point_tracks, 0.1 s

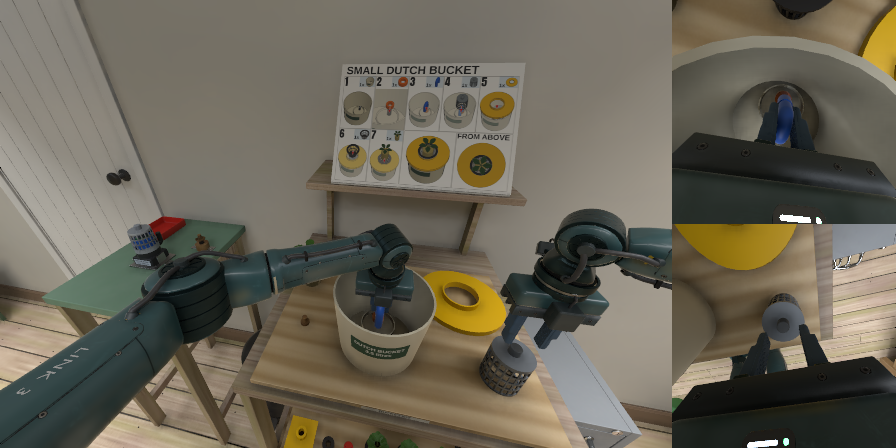R 327 196 424, 0 86 51, 98 10 -16, 42. L 102 188 566, 5 72 69, 98 9 -16, 17. Base. Camera 528, 0 -86 -51
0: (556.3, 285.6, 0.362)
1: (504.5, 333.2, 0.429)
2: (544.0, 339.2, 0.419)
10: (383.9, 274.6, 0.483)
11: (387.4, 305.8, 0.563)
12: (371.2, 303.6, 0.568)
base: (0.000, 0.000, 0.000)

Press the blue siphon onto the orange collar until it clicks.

0: (554.6, 284.7, 0.366)
1: (503.7, 332.2, 0.432)
2: (542.8, 338.1, 0.423)
10: (383.1, 276.7, 0.493)
11: (384.5, 308.4, 0.571)
12: (372.1, 306.7, 0.575)
